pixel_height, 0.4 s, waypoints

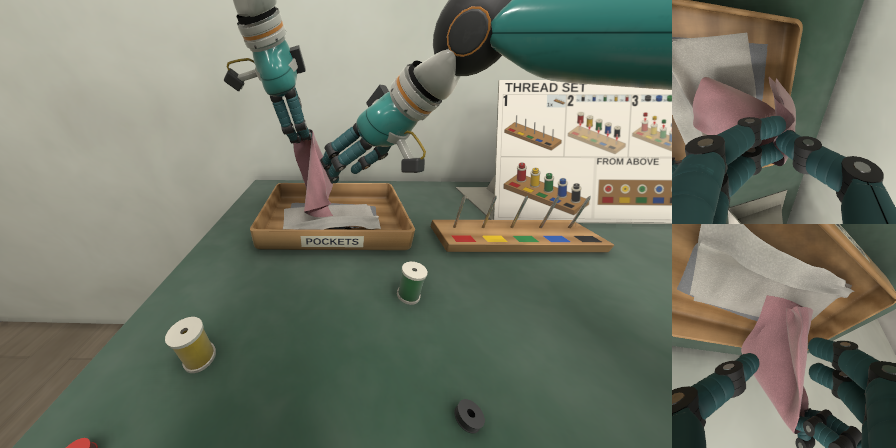R 18 129 390, -49 73 47, -76 -10 -64, 40, tips 0 -29 145, 12 28 147, -12 28 146. L -67 81 466, 21 89 40, -8 -39 92, 0, tips 0 3 141, 12 -7 145, -12 -6 144. Base. Head 3 32. Camera 258, 0 53 85, 100 0 0

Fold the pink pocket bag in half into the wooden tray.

R332172124493519503498t500501500i500498499m500498500 L301132177t500486492i500515493m500513494 B500500500
